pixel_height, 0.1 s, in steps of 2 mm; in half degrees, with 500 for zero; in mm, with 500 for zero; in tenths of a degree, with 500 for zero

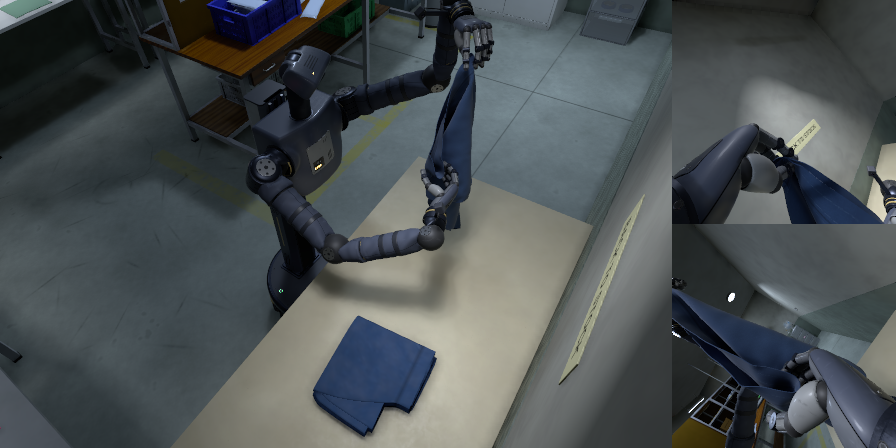R 229 925 953, -33 -17 93, 94 0 34, 52, tips 15 14 124, 21 82 125, 4 81 125, -12 80 122, -27 81 109. L 297 626 1014, 10 71 -70, -10 71 70, 0, tips 20 -46 122, 31 -56 126, 4 -50 124, -13 -47 122, -27 -49 109. Base. Camera 2147, -5 77 64, 100 7 0

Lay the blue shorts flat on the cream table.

R433169611500500500488t500512499i500494500m500498500r500497500l500498500 L470064761t499476487i489519491m501505497r500500500l500500500 B500500500
